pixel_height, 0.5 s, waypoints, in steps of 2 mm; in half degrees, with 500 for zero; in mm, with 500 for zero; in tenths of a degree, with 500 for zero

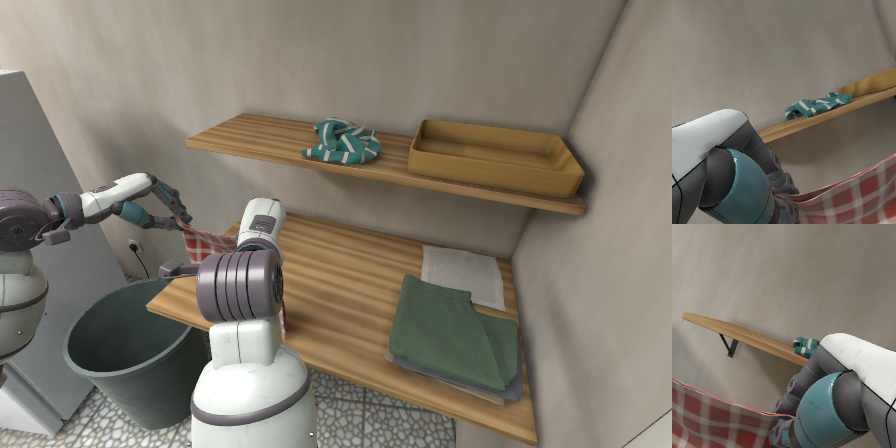R -135 382 493, -15 79 59, 19 -57 80, 0, tips 21 48 155, 30 65 156, 5 62 154. L -324 382 560, 51 78 37, -34 58 -74, 0, tips 22 -46 154, 31 -64 155, 6 -61 154. Base. Camera 1504, 1 57 82, 100 -2 0

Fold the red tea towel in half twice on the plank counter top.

R271242545500500500501t502522492i499484494m501496498 L191222545t502478492i498515494m501505498 B500500500
